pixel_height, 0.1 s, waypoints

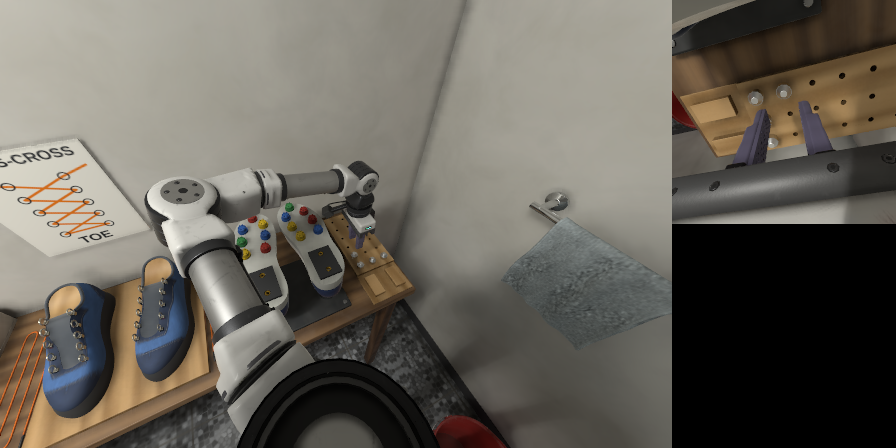R 60 556 473, 0 100 0, -41 0 91, 33. Base. Camera 640, 0 72 70, 100 0 0

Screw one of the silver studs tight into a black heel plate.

R354247046501500500500 B500500500
